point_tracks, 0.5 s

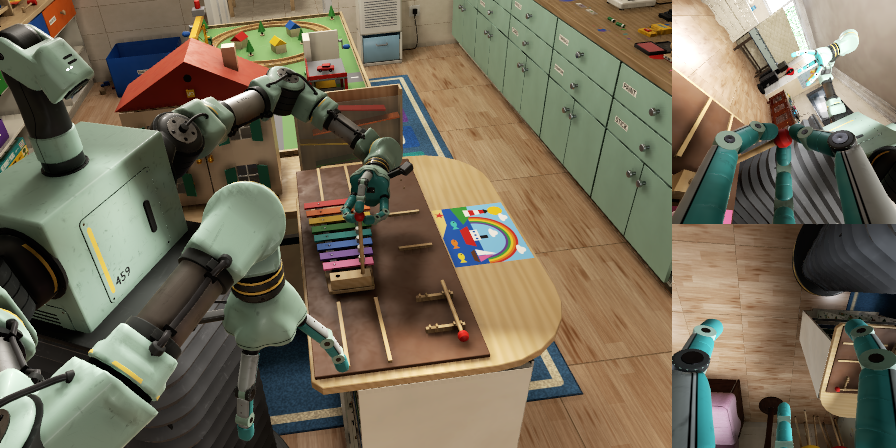R -74 187 713, 7 81 59, 35 -57 74, 142, tips 0 -82 147, 71 41 147, -71 41 147. L 48 -20 1147, -25 59 -77, -7 -80 -59, 15, tips 0 15 145, 14 -8 146, -14 -8 146. Base. Camera 863, -7 -81 -59
0: (261.5, 303.6, 0.642)
1: (245.2, 427.3, 0.653)
2: (301.5, 327.1, 0.773)
3: (0.000, -0.082, 0.147)
4: (0.071, 0.041, 0.147)
5: (-0.071, 0.041, 0.147)
10: (370.8, 181.5, 1.239)
11: (358.6, 206.0, 1.136)
12: (359.4, 220.4, 1.157)
13: (0.000, 0.015, 0.145)
14: (0.014, -0.008, 0.146)
15: (-0.014, -0.008, 0.146)
base: (0.000, 0.000, 0.000)

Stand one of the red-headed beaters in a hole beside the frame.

0: (261.3, 303.6, 0.642)
1: (245.1, 427.2, 0.653)
2: (301.4, 327.0, 0.773)
10: (371.1, 188.1, 1.247)
11: (359.0, 215.9, 1.149)
12: (359.7, 224.1, 1.161)
13: (0.000, 0.001, 0.139)
14: (-0.005, 0.003, 0.134)
15: (0.005, 0.001, 0.135)
